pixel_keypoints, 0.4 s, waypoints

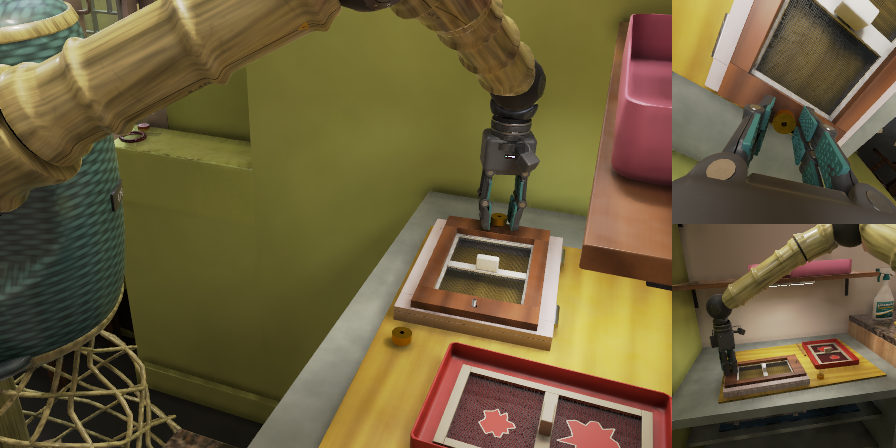R 283 -16 1136, 0 89 45, -100 -4 7, 35. Camera 564, 0 -89 -45

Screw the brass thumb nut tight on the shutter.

R670387499671478515651491483
